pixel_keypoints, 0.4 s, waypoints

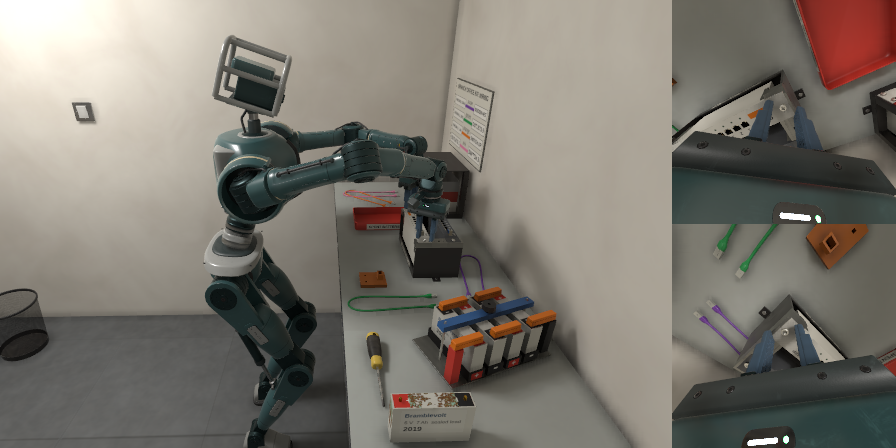R 270 35 1216, 0 90 44, -86 -22 45, 30. L 263 -72 1430, -1 90 44, 62 -34 70, 30. Base. Camera 712, 0 -90 -44

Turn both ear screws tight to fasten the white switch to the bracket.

R585444464600503463573500470 L567399501572442509564454491 B500500500
